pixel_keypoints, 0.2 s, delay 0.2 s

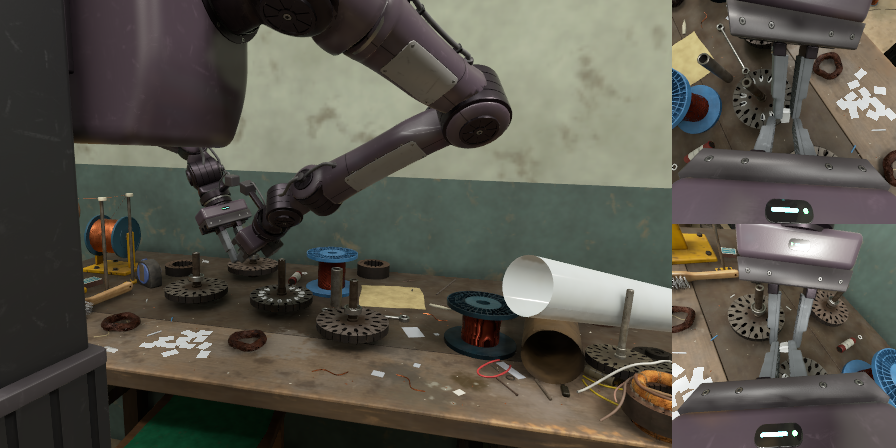R -197 67 925, -50 48 72, 61 -41 69, 12. L -214 69 946, 43 89 -13, -71 25 -66, 24. Base. Camera 1123, 3 -98 -17

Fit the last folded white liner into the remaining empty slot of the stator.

R430505500405548503414540498 L371466475380546484399535474 B500500500
